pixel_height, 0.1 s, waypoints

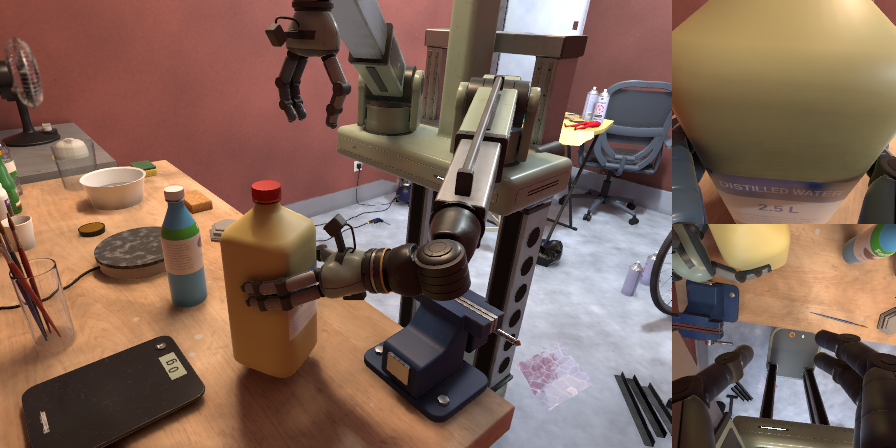R -33 148 712, 0 100 0, -77 0 64, 56, tips 0 -37 146, 12 36 147, -12 36 147. L -82 351 566, -89 26 37, 38 0 93, 105, tips 0 62 146, 12 -60 147, -12 -60 147. Camera 529, 1 43 90, 100 -1 0

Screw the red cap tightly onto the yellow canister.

R313113381500500500501t500500500i500500500m500500500 L268290161499501500486t500476502i500521501m500521501
